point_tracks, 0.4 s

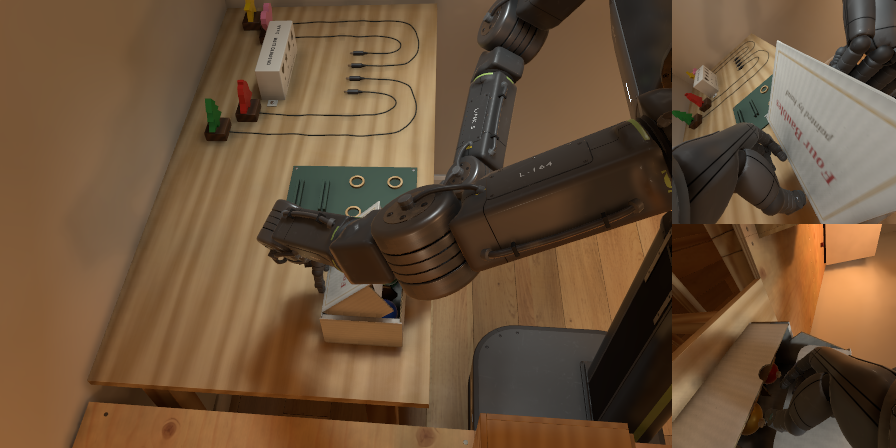R 95 63 1067, -50 25 83, -43 77 -48, 17, tips 13 19 104, 12 60 105, 5 36 63, -9 33 55, -18 32 50. L -21 89 1060, 14 80 59, -12 60 -79, 25, tips 13 -13 105, 13 -66 104, 5 -36 62, -8 -34 56, -18 -33 51. Base. Camera 983, -10 -62 -78
0: (434.3, 244.5, 0.967)
1: (394.4, 251.2, 1.075)
2: (386.2, 268.2, 1.058)
3: (0.013, 0.019, 0.104)
4: (0.012, 0.060, 0.105)
5: (0.005, 0.036, 0.063)
6: (-0.009, 0.033, 0.055)
7: (-0.018, 0.032, 0.050)
10: (311.4, 219.2, 0.989)
11: (320.7, 284.5, 1.042)
12: (324.3, 266.7, 1.078)
13: (0.013, -0.013, 0.105)
14: (0.013, -0.066, 0.104)
15: (0.005, -0.036, 0.062)
16: (-0.008, -0.034, 0.056)
17: (-0.018, -0.033, 0.051)
base: (0.000, 0.000, 0.000)

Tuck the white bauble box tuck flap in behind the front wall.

0: (451.7, 237.6, 0.947)
1: (413.0, 246.5, 1.058)
2: (404.7, 264.0, 1.041)
3: (0.013, 0.020, 0.104)
6: (-0.009, 0.034, 0.056)
7: (-0.018, 0.032, 0.049)
10: (312.2, 220.7, 0.994)
11: (321.1, 287.4, 1.043)
12: (325.4, 267.1, 1.084)
14: (0.013, -0.079, 0.105)
15: (0.006, -0.036, 0.062)
16: (-0.009, -0.034, 0.056)
